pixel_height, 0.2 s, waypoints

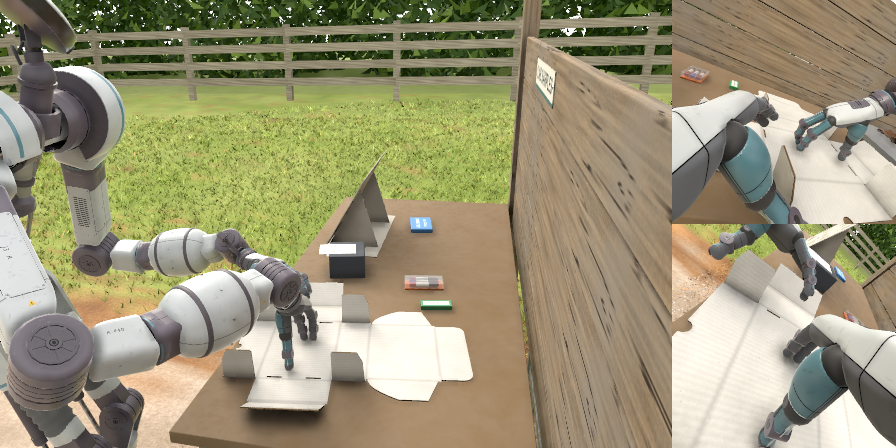R -113 734 1160, 8 100 -4, 27 2 96, 110, tips 21 -10 153, 30 120 155, 6 121 154. L -191 696 1330, 10 51 -85, -98 17 -1, 119, tips 22 30 142, 30 -146 143, 6 -147 144. Base. Camera 758, -1 34 94, 100 3 0

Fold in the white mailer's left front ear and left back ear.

R297350012500500500486t500513503i500491501m500494501 L275303050500500500500t500500500i500500500m500500500 B500500500
